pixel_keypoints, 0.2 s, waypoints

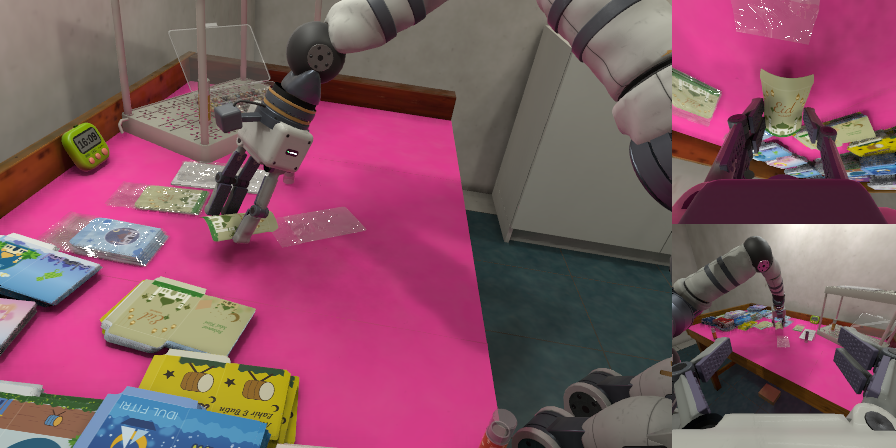R 451 -302 792, -92 18 -35, -39 -56 74, 120. L -132 -9 657, -47 82 32, 56 56 -61, 50. Camera 413, 11 -84 -53

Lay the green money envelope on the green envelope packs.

R835208500 L425342507397484507376442507
